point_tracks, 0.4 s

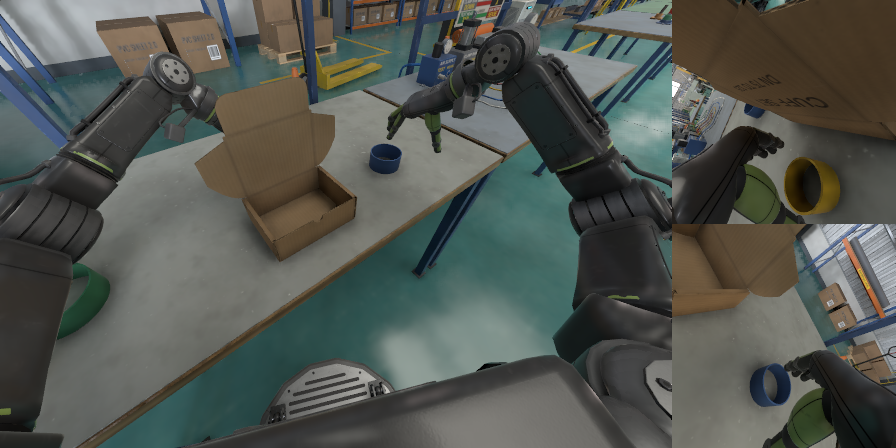R 186 -200 543, 13 46 88, -84 -42 34, 96, tips 15 -12 123, 21 106 124, 4 106 125, -13 107 122, -28 104 102. L -188 -157 568, -1 44 90, -100 3 -2, 96, tips 15 11 123, 21 -104 125, 4 -104 125, -12 -105 122, -28 -103 103. Base. Head -12 50. Camera 412, 0 -64 -77
0: (423.0, 91.4, 0.438)
1: (436.5, 147.2, 0.523)
2: (390.1, 132.9, 0.563)
3: (0.015, -0.012, 0.123)
4: (0.021, 0.106, 0.124)
5: (0.004, 0.106, 0.125)
6: (-0.013, 0.107, 0.122)
7: (-0.028, 0.104, 0.102)
10: (243.1, 119.9, 0.460)
11: (236.9, 160.8, 0.567)
12: (283.4, 159.9, 0.569)
13: (0.015, 0.011, 0.123)
14: (0.021, -0.104, 0.125)
15: (0.004, -0.104, 0.125)
16: (-0.012, -0.105, 0.122)
17: (-0.028, -0.103, 0.103)
base: (0.000, 0.000, 0.000)
head: (-0.204, 0.868)

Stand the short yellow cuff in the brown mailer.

0: (422.8, 91.2, 0.437)
1: (436.4, 147.1, 0.523)
2: (390.0, 132.8, 0.563)
10: (244.4, 122.9, 0.465)
11: (238.1, 162.7, 0.573)
12: (284.2, 161.7, 0.575)
13: (0.015, 0.008, 0.124)
14: (0.021, -0.102, 0.125)
15: (0.004, -0.102, 0.125)
16: (-0.012, -0.102, 0.122)
17: (-0.028, -0.102, 0.104)
